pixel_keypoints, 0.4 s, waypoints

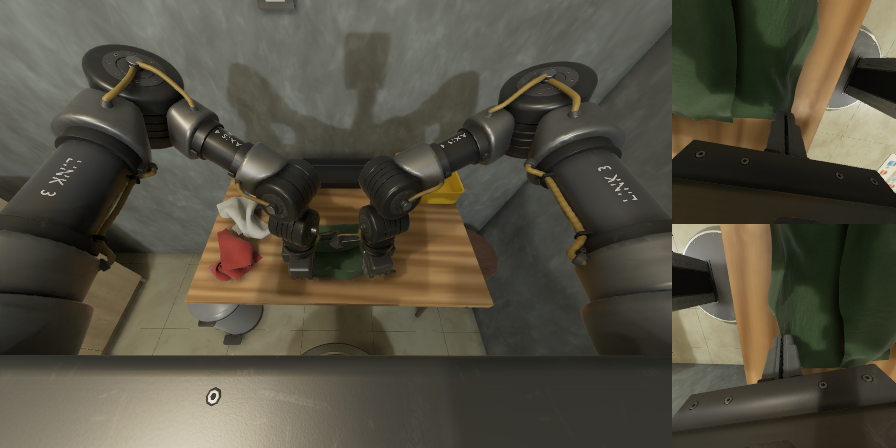R 82 116 596, -3 59 80, -23 -79 57, 2. L -71 121 593, 2 59 81, -1 81 -59, 2. Base. Head 0 55. Camera 601, 0 -57 -82

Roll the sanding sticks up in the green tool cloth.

R539501492532552483529537493 L463504491470555481471540491 B500500500
